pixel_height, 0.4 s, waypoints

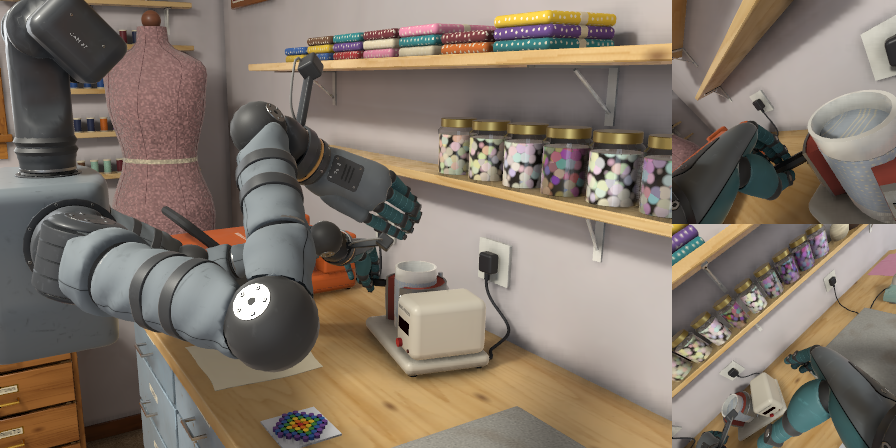R 50 161 866, 18 47 86, 92 23 -32, 96, tips 15 -12 123, 21 106 124, 4 106 125, -13 107 122, -28 104 102. L 70 411 1254, 25 90 35, -27 41 -87, 7, tips 15 -37 124, 20 -60 125, 5 -58 126, -12 -59 122, -28 -56 109. Camera 508, 0 22 97, 100 0 0

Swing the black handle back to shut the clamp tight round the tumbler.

R372196347500500500500 L365270126500501500503t500502500i500499500m500499500r500498500l500497500
